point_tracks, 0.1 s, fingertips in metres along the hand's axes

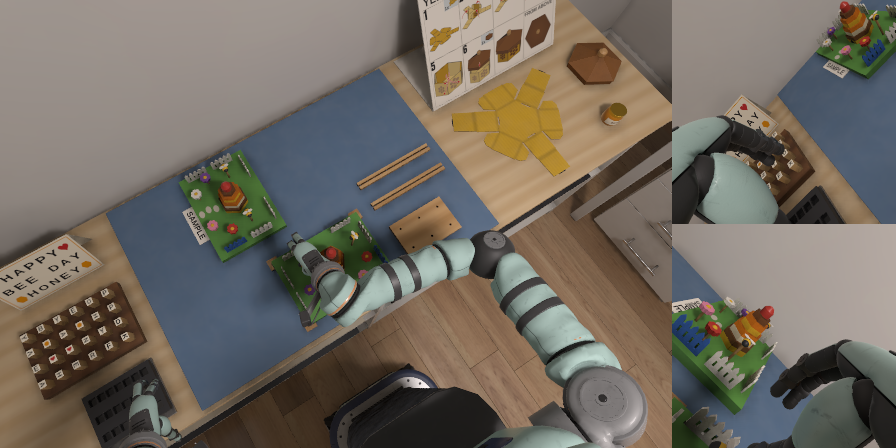R -73 69 990, -16 6 98, -51 -86 -3, 38, tips 12 14 105, 20 64 105, 5 65 105. L -291 315 787, 0 32 95, 53 80 -28, 81, tips 13 10 103, 18 -89 104, 3 -89 105. Base. Camera 1098, 0 -32 -95
0: (306.8, 255.7, 0.872)
1: (307.8, 267.0, 0.991)
2: (294.0, 243.5, 0.989)
3 thumb: (0.012, 0.014, 0.105)
4 index: (0.020, 0.064, 0.105)
5 middle: (0.005, 0.065, 0.105)
10: (133.9, 413.7, 0.673)
11: (175.9, 436.8, 0.773)
12: (150.7, 382.4, 0.801)
13 thumb: (0.013, 0.010, 0.103)
14 index: (0.018, -0.089, 0.104)
15 middle: (0.003, -0.089, 0.105)
base: (0.000, 0.000, 0.000)

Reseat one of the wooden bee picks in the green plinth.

0: (307.6, 259.2, 0.892)
1: (308.4, 269.8, 1.011)
2: (294.8, 246.9, 1.009)
10: (133.9, 414.0, 0.673)
11: (176.0, 437.0, 0.773)
12: (150.7, 382.6, 0.801)
